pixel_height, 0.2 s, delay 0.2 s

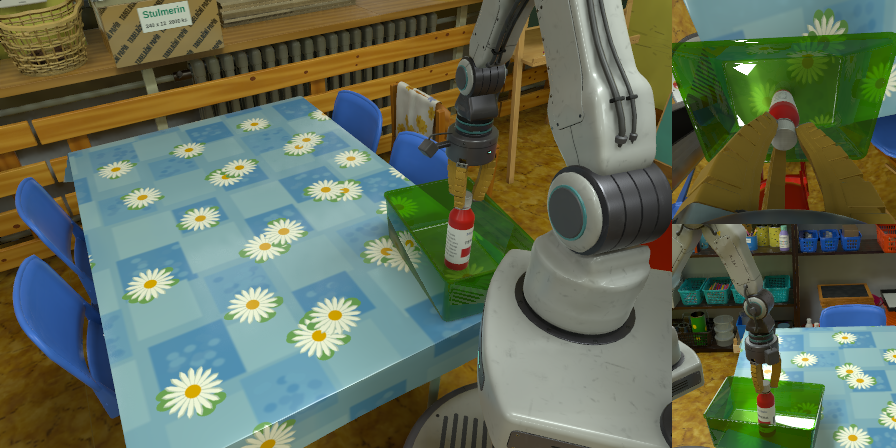R 225 547 797, 0 100 0, -50 0 87, 26. Camera 721, -3 60 80, 100 4 0

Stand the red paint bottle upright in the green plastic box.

R463201166500500500524
